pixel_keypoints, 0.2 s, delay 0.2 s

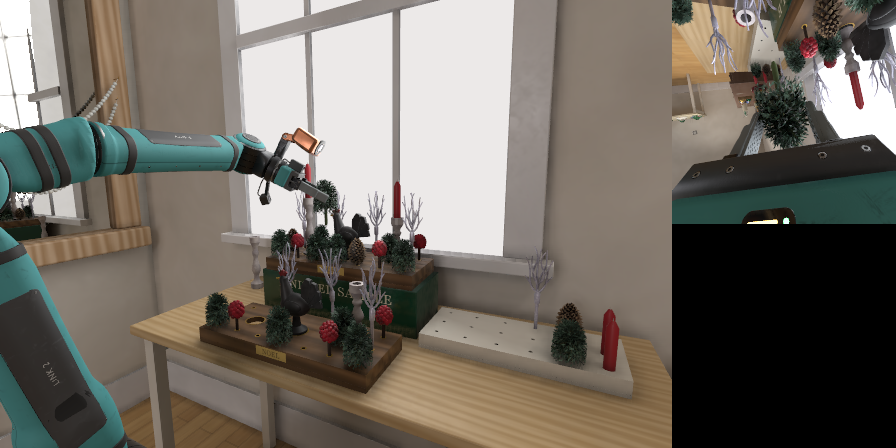R -30 -70 920, 88 47 2, 5 -15 99, 58. Camera 445, -2 -99 -15

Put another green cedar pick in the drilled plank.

R413427569447461562455458549
